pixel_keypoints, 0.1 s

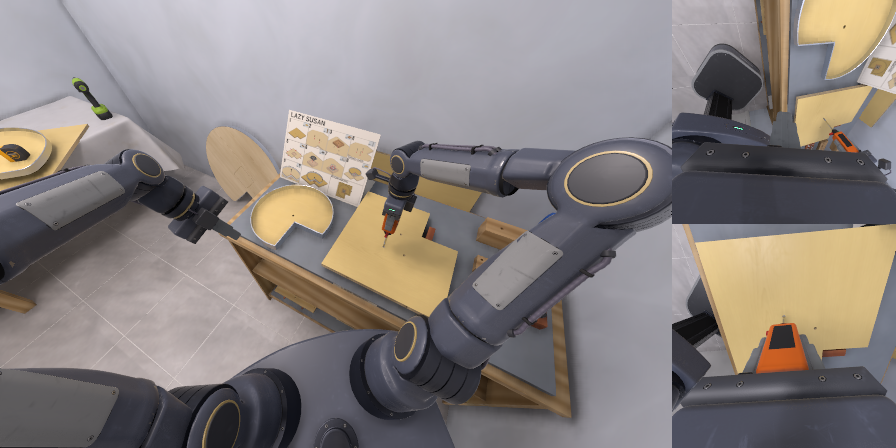R 170 -10 686, 1 62 79, 46 -70 55, 42. L -251 25 550, 41 47 78, 52 -82 23, 0. Base. Head -14 52. Camera 739, 0 -62 -79

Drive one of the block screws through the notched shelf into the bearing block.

R563455510551506513556489505 L353475501 B500500500
